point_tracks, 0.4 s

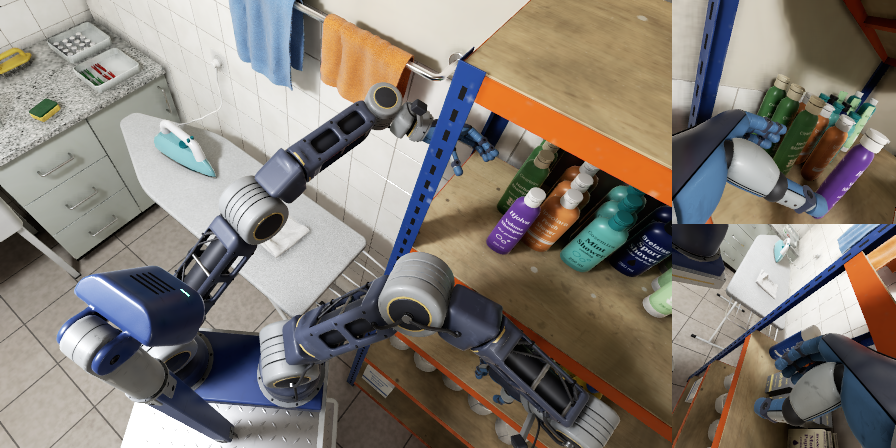R 310 327 831, -6 54 84, -44 -77 46, 37, tips 12 14 105, 18 64 105, 3 65 105, -11 64 102. L 274 -123 808, 50 85 -17, -84 43 -33, 78, tips 13 6 104, 18 -85 106, 3 -84 105, -11 -85 102. Camera 2106, 6 -54 -84
0: (513.4, 370.5, 0.730)
1: (497.3, 398.4, 0.818)
2: (479.8, 371.5, 0.844)
3: (0.012, 0.014, 0.105)
4: (0.018, 0.064, 0.105)
5: (0.003, 0.065, 0.105)
6: (-0.011, 0.064, 0.102)
10: (441.2, 111.6, 0.829)
11: (456.1, 170.2, 0.792)
12: (492.5, 151.1, 0.824)
13: (0.013, 0.006, 0.104)
14: (0.018, -0.085, 0.106)
15: (0.003, -0.084, 0.105)
16: (-0.011, -0.085, 0.102)

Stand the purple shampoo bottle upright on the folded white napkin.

0: (513.5, 370.5, 0.730)
1: (497.3, 398.5, 0.818)
2: (479.8, 371.5, 0.844)
3: (0.013, 0.014, 0.105)
5: (0.004, 0.065, 0.105)
10: (461.2, 130.9, 0.816)
11: (477.0, 190.8, 0.775)
12: (513.7, 171.4, 0.808)
15: (0.003, -0.085, 0.105)
